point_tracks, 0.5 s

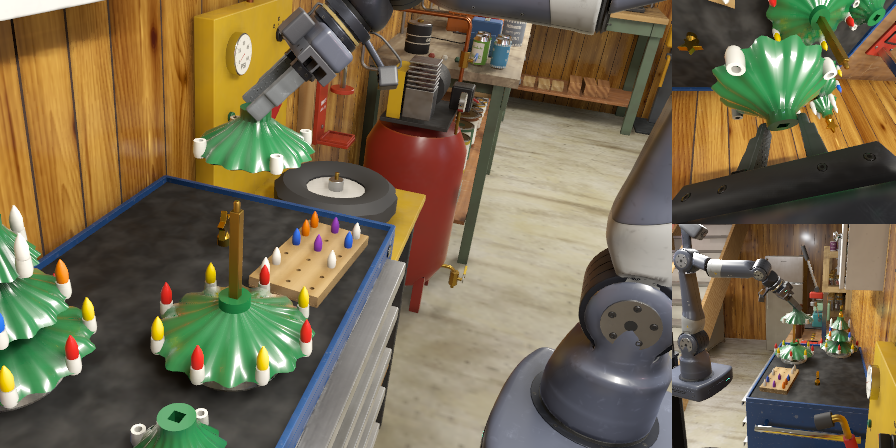R -95 -145 774, -75 65 16, 21 46 -86, 37. Base. Camera 529, 9 -88 -46
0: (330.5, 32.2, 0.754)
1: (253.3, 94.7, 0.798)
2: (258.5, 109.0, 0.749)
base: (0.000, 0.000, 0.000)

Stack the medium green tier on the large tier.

0: (327.6, 46.7, 0.654)
1: (239.6, 118.5, 0.694)
2: (243.9, 133.9, 0.652)
